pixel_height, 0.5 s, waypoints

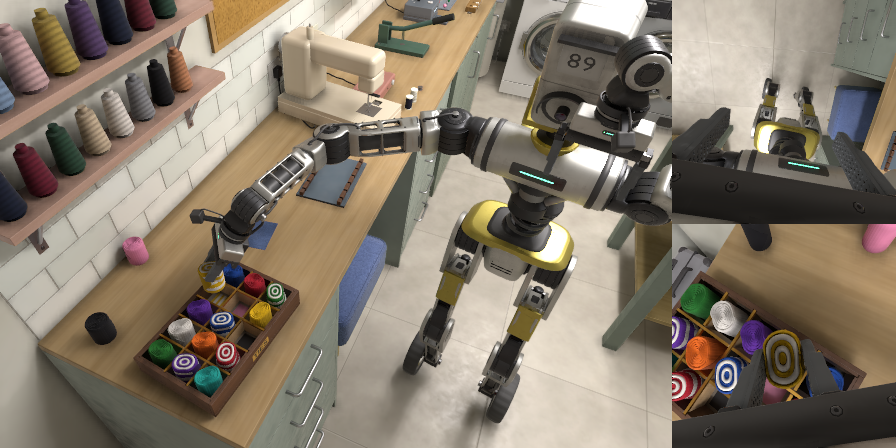R -283 850 690, -52 84 -14, -27 -1 96, 37. L 432 511 618, 0 100 0, -84 0 54, 110. Base. Camera 993, 1 71 70, 100 -1 0

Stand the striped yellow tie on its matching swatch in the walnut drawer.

R211274125500500500499 L584178482
